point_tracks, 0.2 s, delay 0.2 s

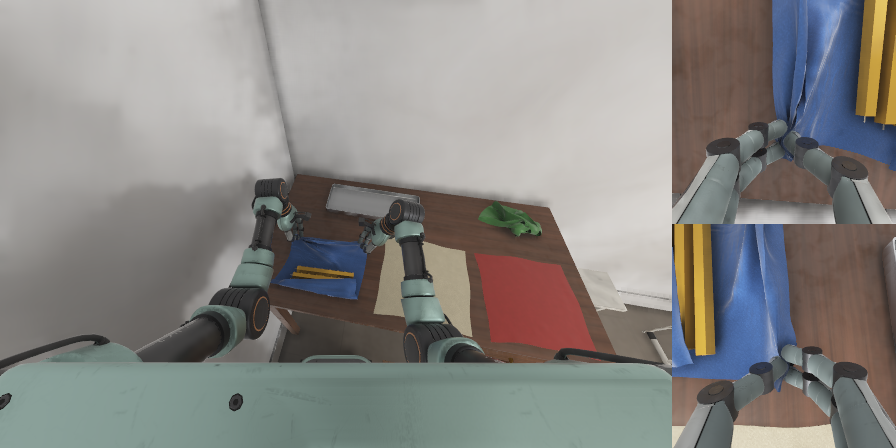R 96 70 789, -39 42 82, 19 -84 51, 0, tips 0 -6 144, 12 6 146, -12 6 146. L -140 39 810, 16 56 82, -19 83 -53, 0, tips 0 8 147, 12 -5 148, -12 -6 147. Base. Head 0 55. Camera 1558, 0 -57 -82
0: (381.2, 229.5, 0.691)
1: (361.8, 245.4, 0.784)
2: (362.6, 240.4, 0.794)
3: (0.000, -0.006, 0.144)
4: (0.012, 0.006, 0.146)
5: (-0.012, 0.006, 0.146)
10: (284.9, 214.4, 0.712)
11: (295.5, 236.3, 0.804)
12: (297.1, 231.5, 0.815)
13: (0.000, 0.008, 0.147)
14: (0.012, -0.005, 0.148)
15: (-0.012, -0.006, 0.147)
base: (0.000, 0.000, 0.000)
head: (0.001, 0.959)

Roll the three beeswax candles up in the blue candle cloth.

0: (382.0, 229.6, 0.684)
1: (361.9, 245.7, 0.777)
2: (362.6, 240.7, 0.787)
3: (0.000, -0.002, 0.142)
4: (0.012, 0.002, 0.144)
5: (-0.012, 0.003, 0.144)
10: (283.8, 214.6, 0.706)
11: (294.9, 236.5, 0.799)
12: (296.4, 231.8, 0.809)
13: (0.000, -0.003, 0.142)
14: (0.012, 0.004, 0.144)
15: (-0.012, 0.001, 0.144)
head: (0.002, 0.959)
